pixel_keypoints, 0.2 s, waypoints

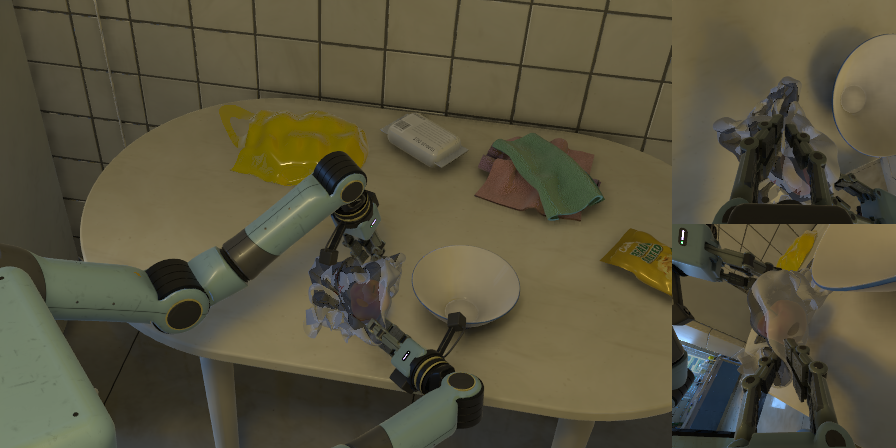R 67 175 1542, -53 -40 75, 60 45 67, 2. L 64 56 1612, 25 56 79, 82 31 -48, 3. Camera 1234, 1 -73 -68

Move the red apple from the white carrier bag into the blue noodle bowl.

R580705500533647498543655501 L519488500541549499527541501
